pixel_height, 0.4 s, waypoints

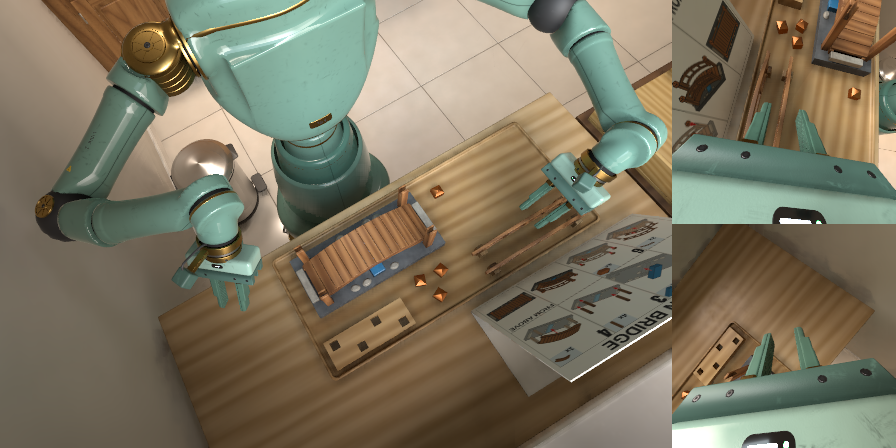R -261 718 111, -9 83 -55, -99 1 17, 30. L 311 818 291, -55 77 -32, -50 1 87, 36. Base. Camera 923, -10 94 33, 99 11 0

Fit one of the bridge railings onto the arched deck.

R233300206501500501500 L528218074500500500483 B500500500
